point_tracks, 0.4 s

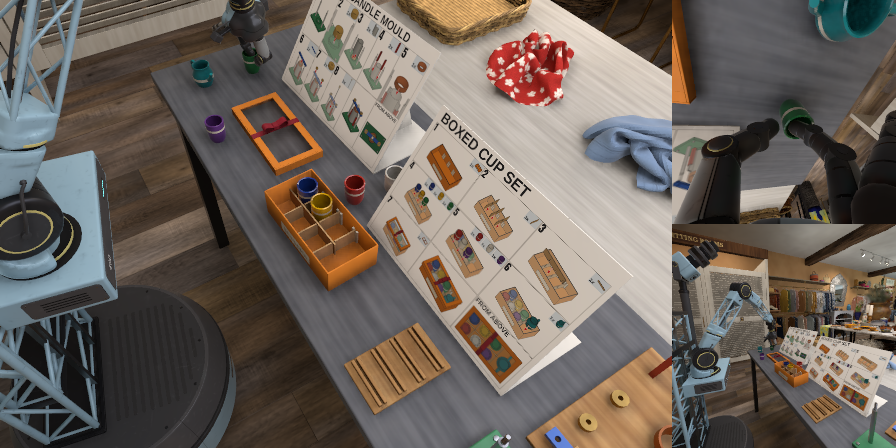R -218 -451 1350, 0 36 93, -66 -70 27, 12, tips 0 -19 175, 30 126 155, 0 17 178, -30 126 155. Base. Camera 863, 0 -61 -80
0: (245.7, 20.7, 1.238)
1: (257.0, 57.4, 1.345)
2: (249.6, 50.0, 1.354)
3: (0.000, -0.019, 0.175)
4: (0.030, 0.126, 0.155)
5: (0.000, 0.017, 0.178)
6: (-0.030, 0.126, 0.155)
base: (0.000, 0.000, 0.000)

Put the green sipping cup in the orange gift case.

0: (245.7, 20.7, 1.238)
1: (255.6, 55.9, 1.347)
2: (251.0, 51.3, 1.352)
3: (0.000, -0.011, 0.175)
4: (0.030, 0.127, 0.156)
5: (0.000, 0.008, 0.177)
6: (-0.030, 0.126, 0.156)
